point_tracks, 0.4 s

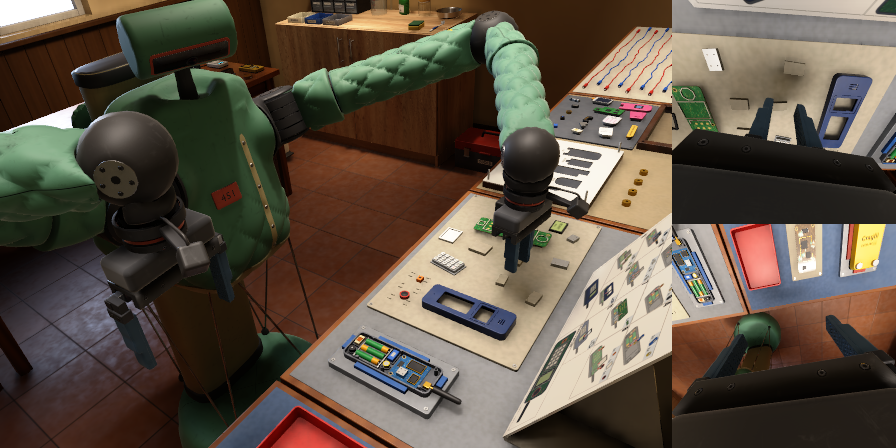R -171 113 594, 11 83 55, -57 50 -65, 110. L 326 64 927, 10 83 54, -74 43 -52, 30. Camera 659, -11 -83 -54
0: (156.0, 235.6, 0.528)
1: (226.6, 287.7, 0.636)
2: (140.8, 358.6, 0.552)
10: (523.1, 201.7, 0.861)
11: (508.5, 265.4, 0.913)
12: (524.1, 252.4, 0.940)

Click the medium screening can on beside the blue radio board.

0: (155.9, 236.1, 0.528)
1: (226.5, 288.2, 0.636)
2: (140.6, 359.2, 0.552)
10: (558.5, 180.4, 0.921)
11: (542.4, 240.9, 0.974)
12: (557.7, 229.9, 0.998)
